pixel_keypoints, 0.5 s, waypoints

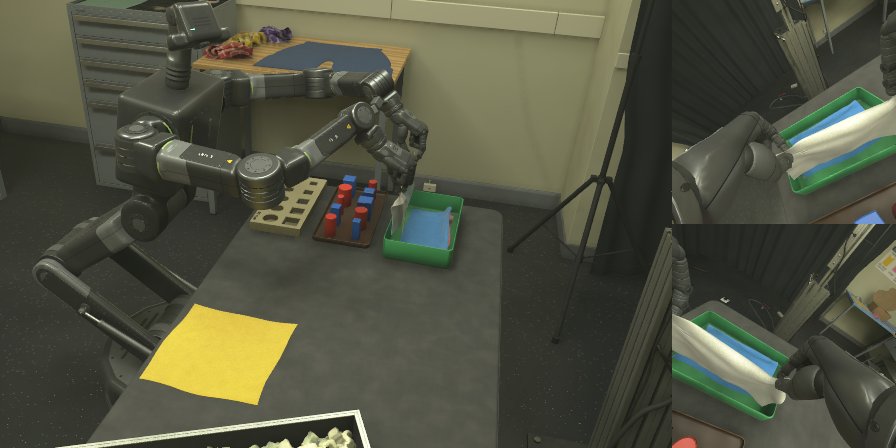R 166 -93 1627, 7 81 59, 97 9 -24, 0, tips 14 41 125, 16 54 126, 6 45 63, -10 43 56, -22 42 51. L 213 -184 1784, 1 92 39, -97 -9 24, 0, tips 16 -41 122, 17 -56 123, 7 -45 63, -10 -43 56, -22 -42 51. Base. Camera 932, 4 -86 -51

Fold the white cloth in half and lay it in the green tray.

R563384499558444499569446498t503518493i503483493m500500501r500500500l501499500 L576337499571400499578401499t500493498i501506498m500500500r499500501l500500500 B500500500
